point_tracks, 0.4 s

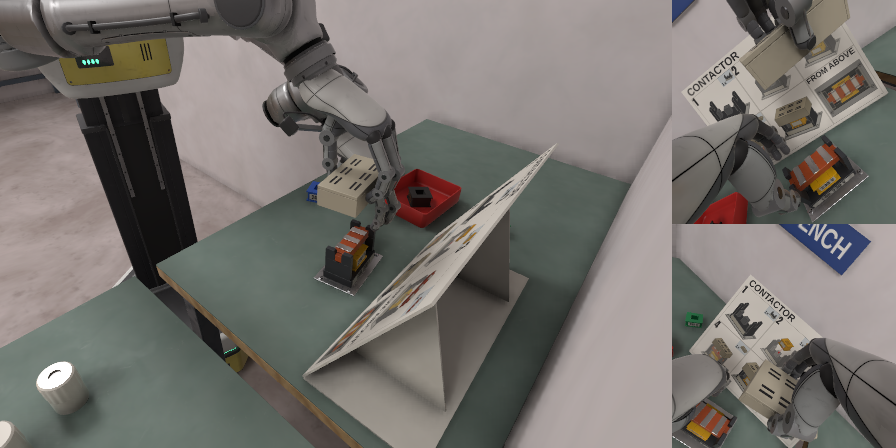R 30 -61 547, -3 79 61, 88 31 -36, 51, tips 13 15 134, 25 83 136, 6 83 135, -11 83 131. L 45 -18 711, -3 81 59, -82 -36 45, 53, tips 13 -16 134, 26 -85 136, 7 -86 135, -11 -45 67. Camera 515, 4 -80 -60
0: (363.1, 92.8, 0.474)
1: (333.8, 172.0, 0.560)
2: (380.2, 186.0, 0.534)
3: (0.013, 0.015, 0.134)
4: (0.025, 0.083, 0.136)
5: (0.006, 0.083, 0.135)
6: (-0.011, 0.083, 0.131)
10: (365.0, 152.2, 0.640)
11: (343.1, 206.2, 0.727)
12: (377.6, 220.3, 0.694)
13: (0.013, -0.016, 0.134)
14: (0.026, -0.085, 0.136)
15: (0.007, -0.086, 0.135)
16: (-0.011, -0.045, 0.067)

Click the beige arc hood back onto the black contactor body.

0: (357.1, 133.7, 0.558)
1: (338.0, 196.8, 0.645)
2: (369.2, 207.3, 0.624)
3: (0.014, 0.054, 0.124)
4: (0.023, 0.064, 0.132)
5: (0.006, 0.068, 0.130)
6: (-0.011, 0.078, 0.130)
10: (385.4, 138.1, 0.717)
11: (364.3, 185.9, 0.812)
12: (393.3, 202.5, 0.766)
13: (0.012, -0.013, 0.134)
14: (0.026, -0.088, 0.136)
15: (0.007, -0.088, 0.135)
16: (-0.011, -0.044, 0.071)
